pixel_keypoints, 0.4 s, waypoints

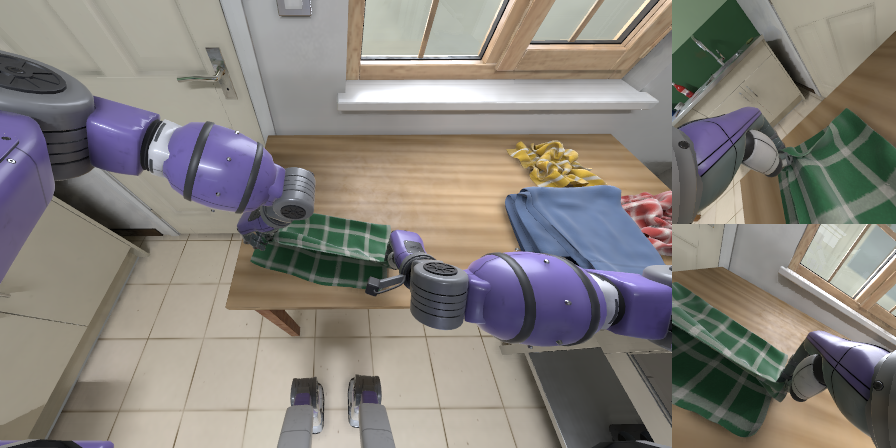R 123 82 522, -7 43 90, 15 -89 44, 0, tips 6 50 119, 18 45 122, 4 58 127, -13 48 122. L -171 35 558, -1 58 82, 98 15 -9, 0, tips 19 -48 121, 16 -57 126, 4 -49 123, -12 -49 122. Base. Head 0 57. Camera 1351, 0 -54 -84

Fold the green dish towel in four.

R567542517549574510550562511t512516492i501491496m500490495r500500500 L414492510434533510426531511t499482490i504519492m500502498r500500500 B500500500 E500499
